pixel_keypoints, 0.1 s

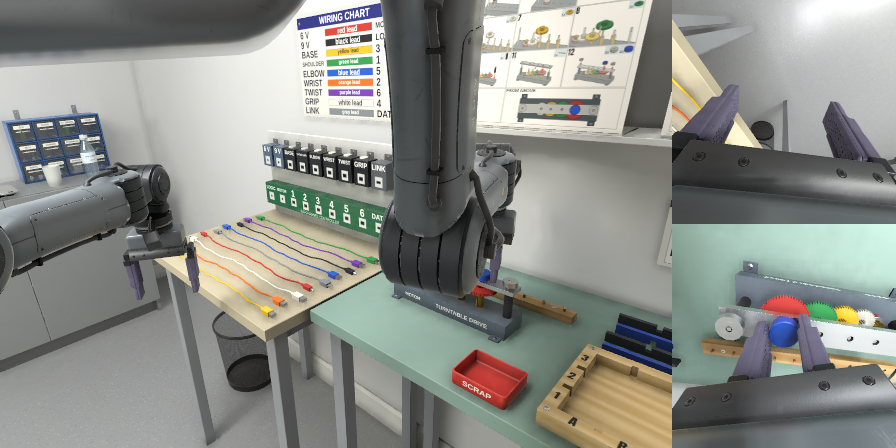R 276 91 794, 6 93 36, -89 -11 44, 31. L -329 124 822, 5 94 35, -98 11 -15, 94. Base. Camera 1261, -5 -94 -35

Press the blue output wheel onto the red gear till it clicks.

R648490501648580508637577491 L319508498301600498361588498 B500500500
